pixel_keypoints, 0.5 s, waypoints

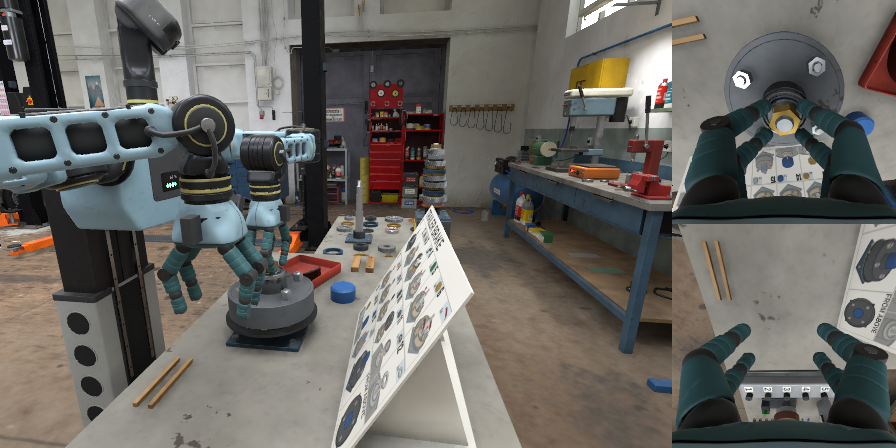R -156 99 476, 1 97 25, 99 3 -15, 68, tips 19 -42 131, 19 42 131, -19 42 131, -19 -42 131. L -136 79 744, 1 97 25, 32 -24 91, 26, tips 19 21 131, 19 -21 131, -19 -21 131, -19 21 131. Base. Camera 1258, -1 -97 -25

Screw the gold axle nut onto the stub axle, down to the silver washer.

R373478500353608500412614501t500500500i500500500r500499500 L430471500426553485441559515t500494500i500505500m500505500r500495500 B500500500
